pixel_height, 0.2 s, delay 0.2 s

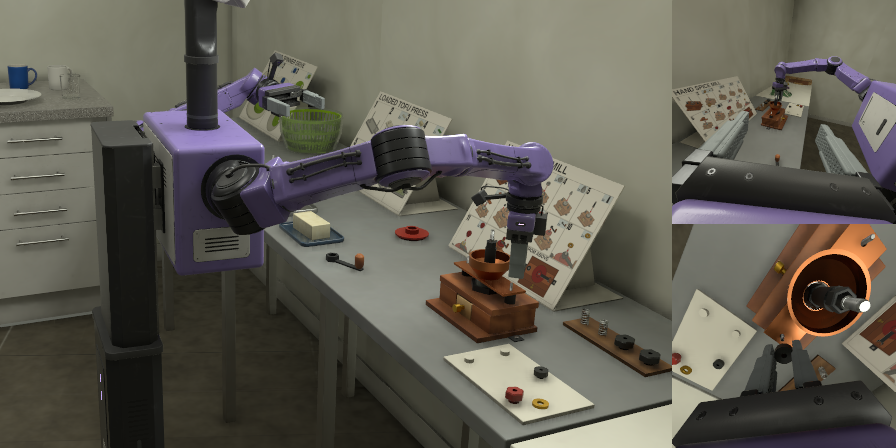R 377 645 1659, 0 100 0, 27 0 96, 24. L -65 440 2166, 63 7 -77, -78 7 -63, 94. Base. Camera 784, 1 32 95, 100 -3 0

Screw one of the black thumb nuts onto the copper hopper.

R515269135500500500494 L302105344 B500500500
